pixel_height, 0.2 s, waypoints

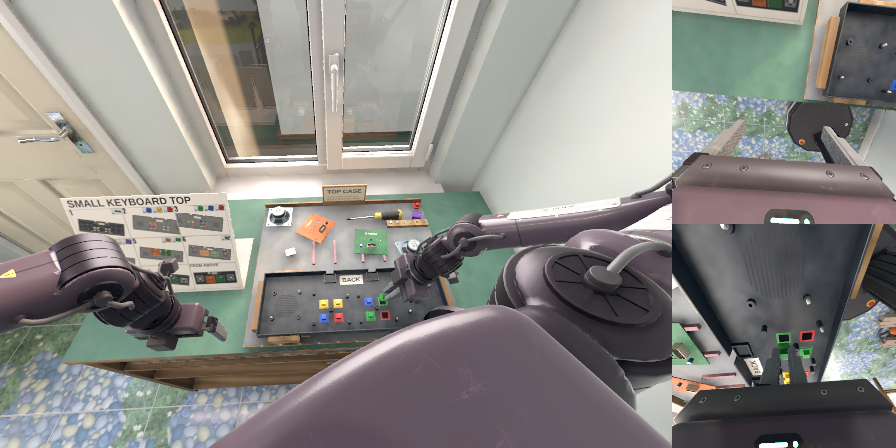R 145 657 284, -40 92 -3, 5 -1 -100, 11. L -296 559 148, 0 100 0, 100 0 5, 110. Base. Head -33 51. Camera 733, 0 78 63, 100 0 0

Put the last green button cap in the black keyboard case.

R387296054500500500496 L192336174501501500500 B500501499
